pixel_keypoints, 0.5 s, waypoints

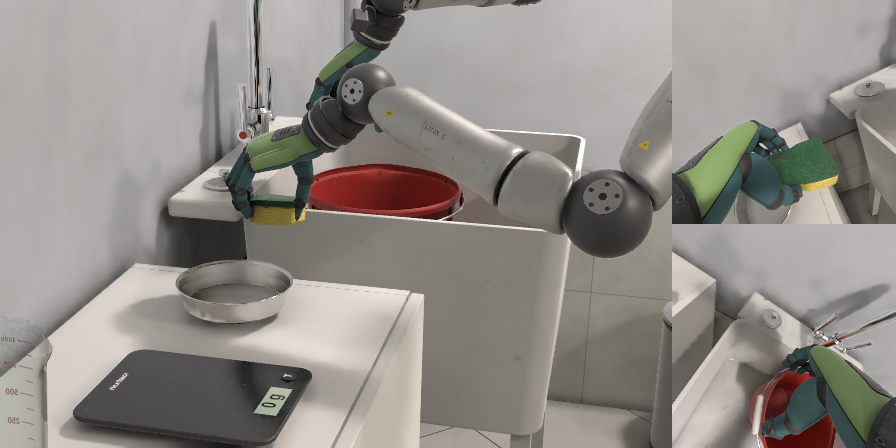R 20 -149 1724, 18 94 27, -90 5 44, 85, tips 15 -3 124, 21 97 125, 4 97 126, -12 97 122, -28 98 106. L -89 -26 1482, -15 83 53, 97 22 -8, 46, tips 16 -11 124, 21 -72 125, 4 -72 125, -12 -67 122, -28 -67 109. Camera 828, 1 -95 -33

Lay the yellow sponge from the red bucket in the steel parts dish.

R498240500544350499481358500t500500500i500500500m500501500r500500500l500500500 L416388455419523451380510447t499493499i500503500m500502499r500502499l500499500
